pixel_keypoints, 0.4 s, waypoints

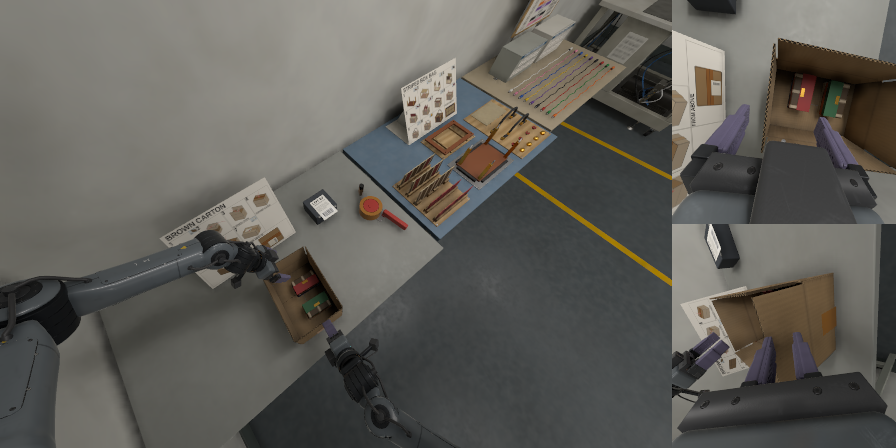R -21 337 785, -40 -26 88, 35 84 41, 26. L -196 143 834, 29 26 92, 54 75 -38, 94. Base. Head 0 63. Camera 1034, 0 -45 -89

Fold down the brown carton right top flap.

R508691501490645504494657499 L426560521452585519437546518 B500500500
